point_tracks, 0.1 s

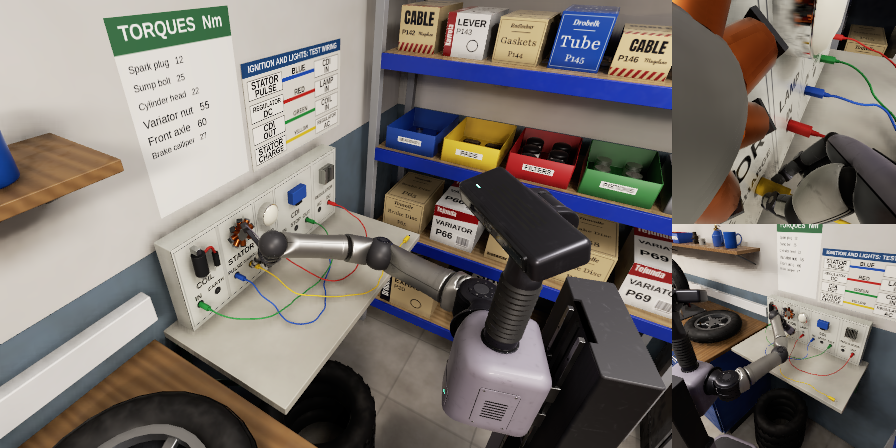R -234 117 1138, -68 52 51, 51 -16 84, 1, tips 11 30 104, 13 49 105, 6 38 53, -8 36 47. Base. Camera 810, 1 -83 -56
0: (280.1, 242.6, 1.077)
1: (252.4, 263.8, 1.129)
2: (257.4, 262.0, 1.147)
3: (0.011, 0.030, 0.104)
4: (0.013, 0.049, 0.105)
5: (0.006, 0.038, 0.053)
6: (-0.008, 0.036, 0.047)
base: (0.000, 0.000, 0.000)

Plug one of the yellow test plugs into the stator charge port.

0: (281.1, 243.7, 1.077)
1: (253.5, 264.7, 1.130)
2: (258.2, 263.0, 1.147)
3: (0.019, 0.056, 0.091)
4: (0.019, 0.021, 0.091)
